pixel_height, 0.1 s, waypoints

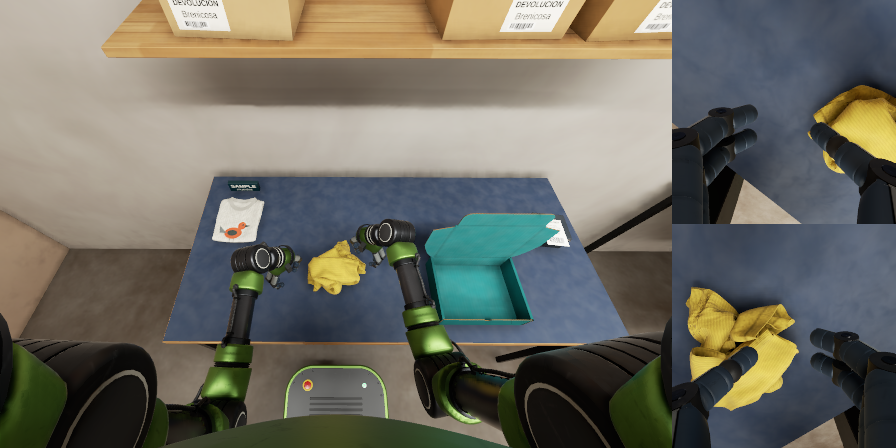R 101 853 406, 0 100 0, 78 0 -62, 44, tips 0 -31 145, 12 30 147, -12 30 147. L -160 859 339, -1 100 0, 71 0 70, 45, tips 0 31 145, 12 -30 147, -12 -30 147. Base. Head 0 58. Camera 980, 0 85 53, 100 0 0

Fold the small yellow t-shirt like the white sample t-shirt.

R365255126501497501497t500502500i500498500m500498500 L286274121500500500500t500500500i500500500m500500500 B500501500 E497500
